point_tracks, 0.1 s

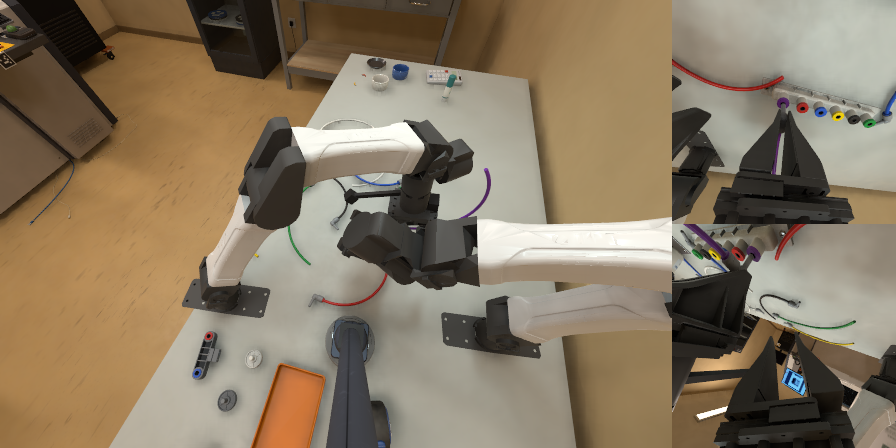R 76 25 550, -33 -26 90, -42 90 11, 28. L 135 0 620, 15 54 83, 25 -83 50, 9. Camera 599, -1 -53 -85
0: (401.6, 255.4, 0.441)
1: (374.9, 224.6, 0.547)
2: (365.3, 244.2, 0.552)
10: (391.8, 191.3, 0.521)
11: (390.6, 218.0, 0.627)
12: (389.0, 227.8, 0.613)

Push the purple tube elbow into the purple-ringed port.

0: (401.6, 255.3, 0.441)
1: (375.0, 224.5, 0.547)
2: (365.3, 244.1, 0.552)
10: (391.4, 192.0, 0.522)
11: (390.0, 220.1, 0.626)
12: (388.9, 226.8, 0.616)
